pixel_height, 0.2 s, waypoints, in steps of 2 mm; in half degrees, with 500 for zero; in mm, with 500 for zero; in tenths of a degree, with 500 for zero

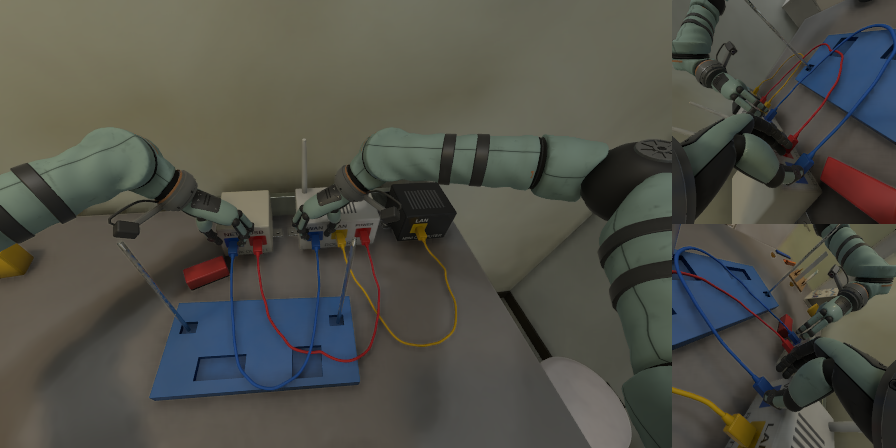R -5 409 352, -5 99 9, -98 -3 -19, 28, tips 13 19 105, 18 60 105, 4 59 105. L -165 410 325, 0 100 9, -99 1 -11, 26, tips 13 -20 105, 18 -58 105, 4 -58 105. Base. Camera 1249, 6 73 68, 100 -8 0

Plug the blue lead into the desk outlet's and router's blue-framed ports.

R317219443500500500499t500500500m500500500 L223225442500500500499t500500500i500500500 B500500500
